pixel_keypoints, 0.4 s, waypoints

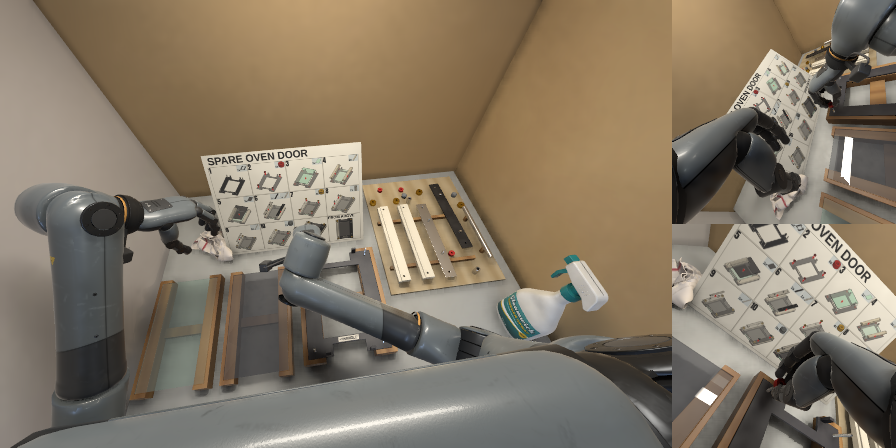R -83 80 693, 0 57 82, -14 -82 56, 10, tips 16 32 124, 25 59 125, 6 58 125, -13 41 60. L -295 31 549, 0 57 82, -60 66 -45, 45, tips 17 -16 124, 26 -78 124, 6 -78 124, -15 -78 121. Base. Camera 674, 0 -57 -82

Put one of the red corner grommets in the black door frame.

R464506503469548506468538498t501508498i500497499m500497498r500500500 L332468500350536501375505501i500499500m500500500r500500500 B500500500
